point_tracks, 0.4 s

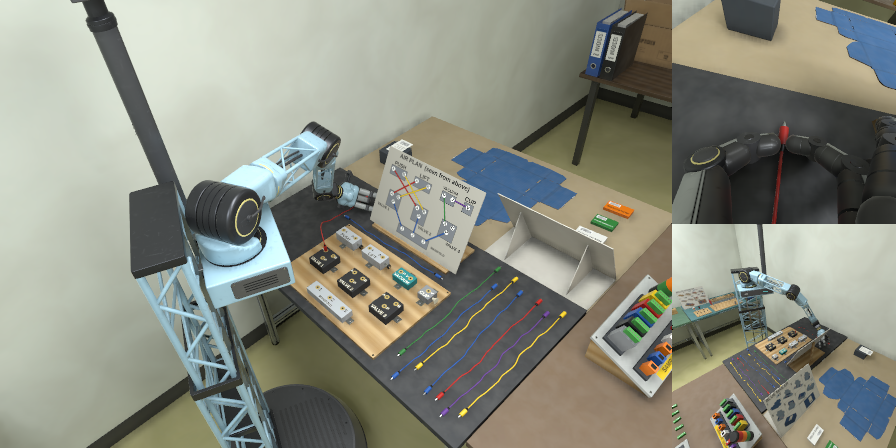R 128 -115 2219, 67 11 74, 69 28 -67, 5, tips 0 -16 158, 30 119 162, 0 12 160, -30 120 161. Camera 1393, -11 -75 -66
0: (346.1, 193.3, 2.131)
1: (361.4, 196.8, 2.228)
2: (365.5, 198.2, 2.211)
3: (0.000, -0.016, 0.158)
4: (0.030, 0.119, 0.162)
5: (0.000, 0.012, 0.160)
6: (-0.030, 0.120, 0.161)

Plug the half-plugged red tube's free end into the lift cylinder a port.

0: (342.0, 190.3, 2.130)
1: (357.8, 194.0, 2.225)
2: (361.0, 195.1, 2.212)
3: (0.000, -0.007, 0.153)
4: (0.030, 0.106, 0.170)
5: (0.000, -0.003, 0.151)
6: (-0.030, 0.109, 0.169)
